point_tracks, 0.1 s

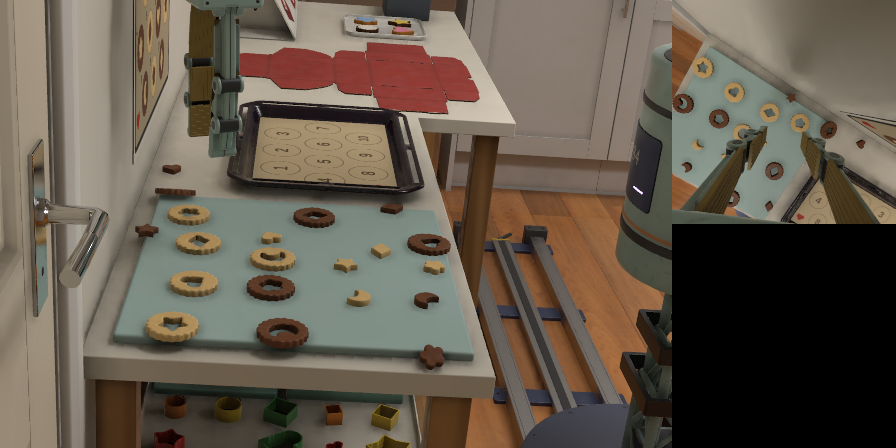R -157 -122 1410, -7 91 40, -43 -39 81, 67. Camera 1399, 7 -92 -39
0: (213.1, 32.8, 1.362)
1: (222.7, 137.8, 1.374)
2: (199.0, 115.7, 1.445)

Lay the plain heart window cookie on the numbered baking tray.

0: (208.8, 55.6, 1.320)
1: (220.3, 163.6, 1.331)
2: (192.5, 140.8, 1.401)
